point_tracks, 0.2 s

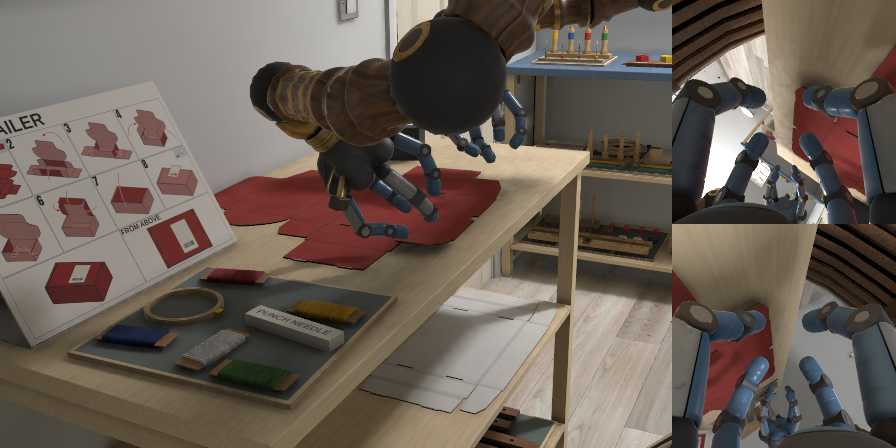R 302 -153 1586, 24 88 -41, 4 -43 -90, 59, tips 0 -40 179, 39 0 179, 0 39 179, -39 0 179. L 121 -24 1267, 71 56 43, -59 80 -8, 60, tips 0 40 179, 39 0 179, 0 -39 179, -39 0 179. Base. Camera 485, -5 -94 -33
0: (473.3, 91.9, 1.635)
1: (488.3, 153.5, 1.622)
2: (497.1, 132.0, 1.550)
3: (0.000, -0.040, 0.179)
4: (0.039, 0.000, 0.179)
5: (0.000, 0.039, 0.179)
6: (-0.039, 0.000, 0.179)
10: (359.6, 160.7, 1.215)
11: (398.8, 228.3, 1.263)
12: (429.2, 186.7, 1.270)
13: (0.000, 0.040, 0.179)
14: (0.039, 0.000, 0.179)
15: (0.000, -0.039, 0.179)
16: (-0.039, 0.000, 0.179)
base: (0.000, 0.000, 0.000)

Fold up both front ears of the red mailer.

0: (473.4, 97.8, 1.643)
1: (488.4, 159.2, 1.631)
2: (497.4, 138.1, 1.559)
3: (0.000, -0.039, 0.179)
4: (0.040, 0.000, 0.179)
5: (0.000, 0.040, 0.179)
6: (-0.040, 0.000, 0.179)
10: (359.3, 165.6, 1.218)
11: (398.3, 233.2, 1.266)
12: (428.9, 191.5, 1.272)
13: (0.000, 0.039, 0.178)
14: (0.040, 0.000, 0.179)
15: (0.000, -0.040, 0.179)
16: (-0.040, 0.000, 0.179)
